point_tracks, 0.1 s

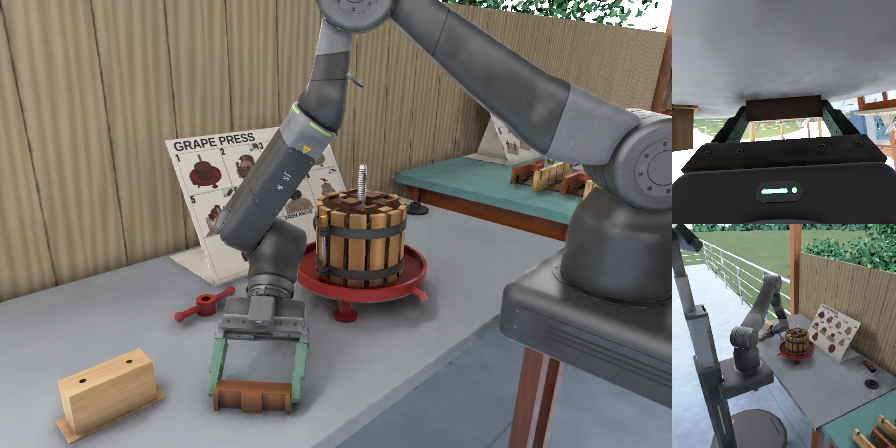R -106 216 635, -6 83 -56, 100 4 -5, 97. Base. Camera 440, 2 -94 -34
0: (267.0, 303.8, 0.703)
1: (209.9, 385.7, 0.638)
2: (298.6, 391.0, 0.633)
base: (0.000, 0.000, 0.000)

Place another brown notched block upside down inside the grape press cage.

0: (267.0, 302.3, 0.702)
1: (213.7, 384.5, 0.638)
2: (295.1, 389.2, 0.633)
